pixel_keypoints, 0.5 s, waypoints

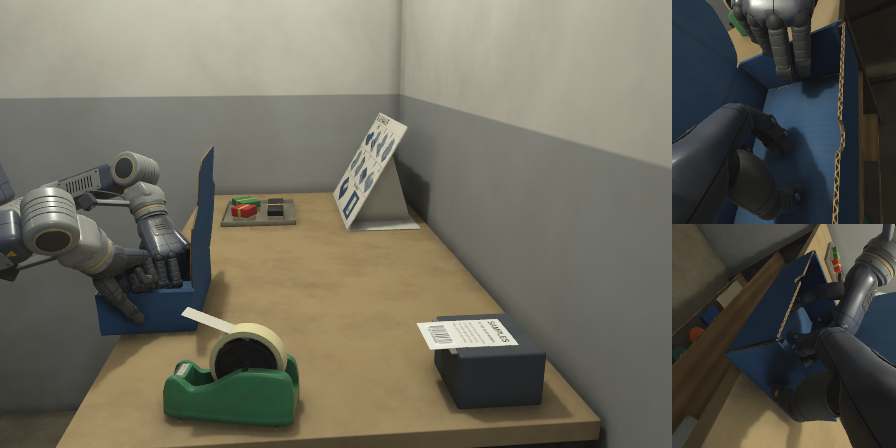R -312 144 925, 40 86 33, -11 -31 94, 4, tips 18 44 123, 23 63 124, 7 63 124, -10 43 57, -22 42 51. L -317 126 1061, 1 96 27, -63 -20 75, 37, tips 15 -18 124, 23 -69 125, 6 -71 125, -10 -40 64, -21 -39 58. Base. Camera 422, -1 -96 -27

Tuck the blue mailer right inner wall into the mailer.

R262571494305661514307649508t500517492i499495498m499497498r499500500l500500500 L320522506318607508332623504t500497500i500496501m500499501r500500500l500500500 B500500500
